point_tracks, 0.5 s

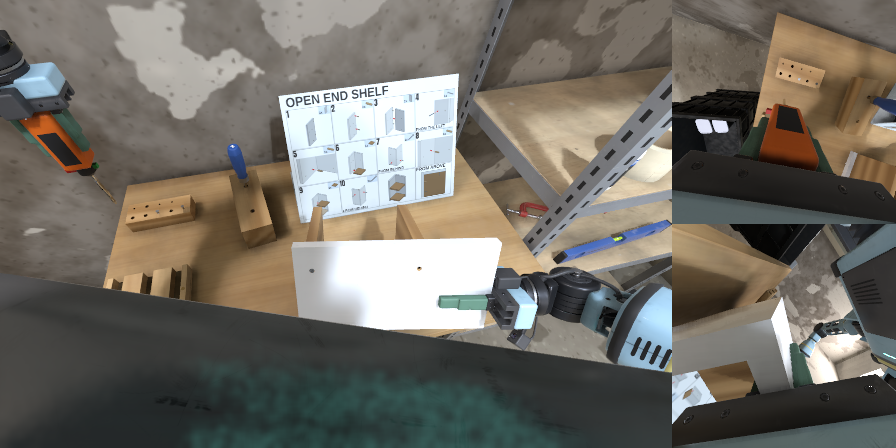R 182 122 516, -100 3 3, -1 42 -91, 18. L -457 -133 515, -1 61 80, 96 -21 18, 42. Base. Head 9 53. Camera 627, 0 -60 -80
0: (515.0, 294.0, 0.513)
1: (439.5, 288.4, 0.533)
2: (446.4, 302.7, 0.499)
10: (3.2, 73.2, 0.420)
11: (84.2, 141.0, 0.521)
12: (43.3, 147.2, 0.510)
base: (0.000, 0.000, 0.000)
head: (0.149, 0.929)

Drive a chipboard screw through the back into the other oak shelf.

0: (521.7, 279.4, 0.495)
1: (445.4, 278.6, 0.505)
2: (450.2, 282.2, 0.484)
10: (66.7, 70.3, 0.514)
11: (122.5, 128.7, 0.614)
12: (94.5, 132.4, 0.606)
